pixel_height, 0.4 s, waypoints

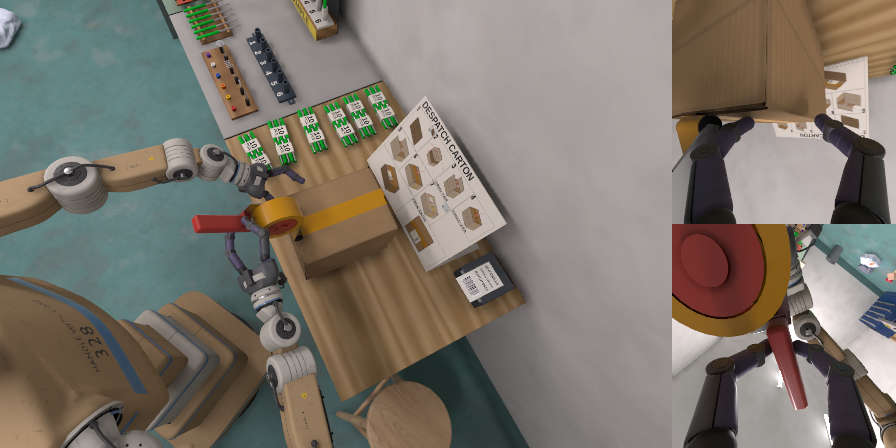R -173 765 278, -41 -3 91, -80 49 -34, 16, tips 0 -18 145, 0 15 146. L -63 923 429, 85 52 -9, 8 3 100, 69, tips 0 43 146, 0 -42 147. Base. Camera 1133, 4 94 35, 100 -4 0

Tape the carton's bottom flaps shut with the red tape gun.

R231231356514500470484t500534480i500456471 L297195203502500502498i500503501 B500500500
